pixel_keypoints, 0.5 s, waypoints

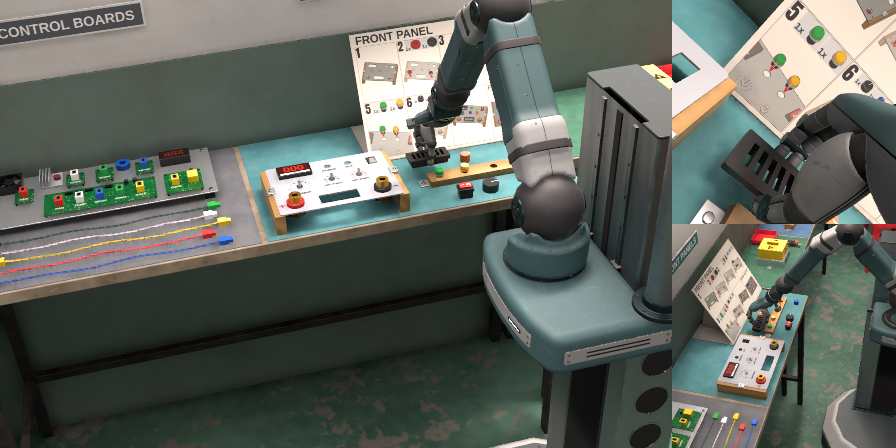R 206 -159 2115, 6 83 56, -24 -53 81, 37, tips 15 20 124, 21 72 125, 4 72 125. Base. Camera 1117, -6 -83 -56

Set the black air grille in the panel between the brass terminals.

R605317440608399444602386440t501520495i500488497m500493498 B500500500
